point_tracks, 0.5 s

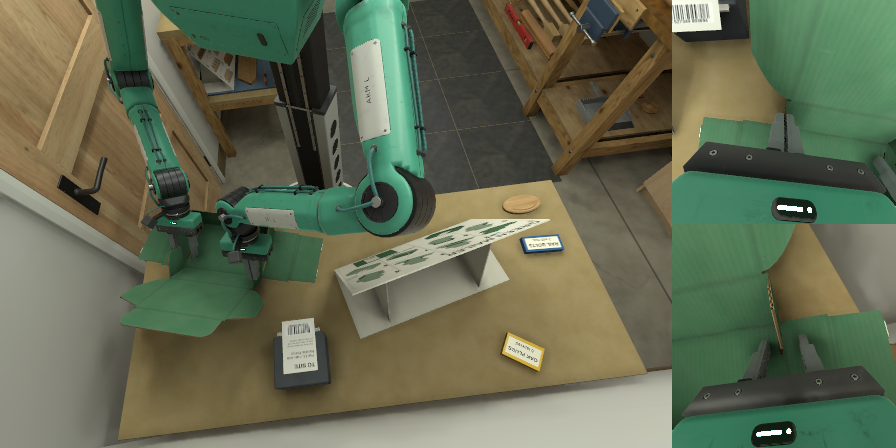R -428 79 956, -3 87 49, -99 -10 12, 42. L -210 127 854, 0 79 62, -99 -10 13, 2. Base. Camera 876, -6 -46 -89
0: (176.6, 213.4, 0.898)
1: (195.2, 252.0, 0.953)
2: (174.9, 249.6, 0.960)
10: (244.4, 237.0, 0.780)
11: (248.3, 272.4, 0.855)
12: (256.6, 273.4, 0.852)
base: (0.000, 0.000, 0.000)

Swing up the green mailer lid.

0: (178.4, 214.1, 0.907)
1: (196.5, 252.4, 0.961)
2: (176.4, 249.8, 0.969)
10: (261.4, 215.5, 0.879)
11: (254.4, 260.2, 0.889)
12: (261.7, 261.1, 0.886)
